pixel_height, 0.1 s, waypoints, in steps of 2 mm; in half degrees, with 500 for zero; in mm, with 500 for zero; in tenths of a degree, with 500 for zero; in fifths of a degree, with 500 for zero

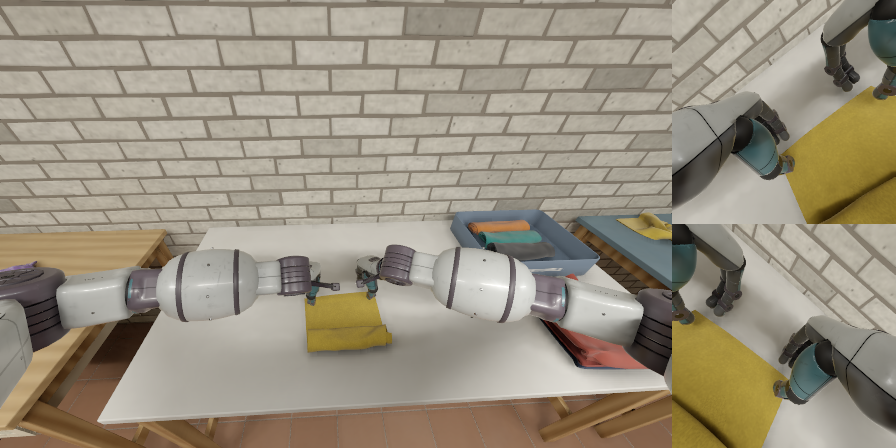R 102 662 499, 0 100 -2, -26 2 96, 34, tips 22 32 153, 30 84 154, 6 87 154. L -75 662 476, 0 100 -2, -3 -2 -100, 31, tips 22 -33 153, 30 -83 154, 6 -85 154. Base. Head 0 38. Camera 1503, 0 62 79, 100 0 0

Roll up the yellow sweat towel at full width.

R366287421500500500494t500502500i500499500m500499500 L312293421500500500503t499502500i500498501m500499500 B500500500
